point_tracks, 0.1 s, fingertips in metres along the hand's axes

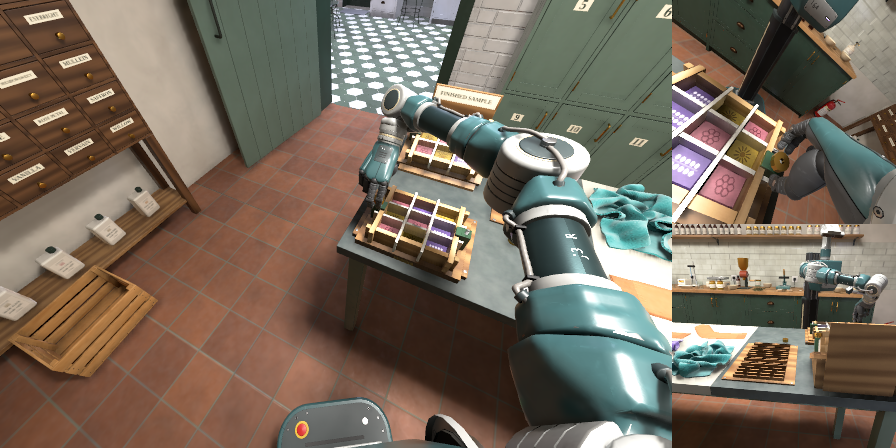R 114 -70 651, 1 64 77, -47 68 -56, 39, tips 15 20 125, 24 73 125, 6 74 125, -10 40 66, -22 39 59. Base. Camera 556, 0 -63 -78
0: (385.0, 158.0, 0.559)
1: (382.3, 189.7, 0.667)
2: (374.1, 203.5, 0.634)
3 thumb: (0.015, 0.020, 0.125)
4 index: (0.024, 0.073, 0.125)
5 middle: (0.006, 0.074, 0.125)
6 ring: (-0.010, 0.040, 0.066)
7 little: (-0.022, 0.039, 0.059)
base: (0.000, 0.000, 0.000)

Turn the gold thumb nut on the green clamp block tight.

0: (385.0, 157.9, 0.559)
1: (382.1, 190.2, 0.666)
2: (374.6, 202.8, 0.636)
3 thumb: (0.015, 0.026, 0.124)
4 index: (0.024, 0.069, 0.125)
5 middle: (0.006, 0.070, 0.125)
6 ring: (-0.010, 0.040, 0.065)
7 little: (-0.021, 0.040, 0.058)
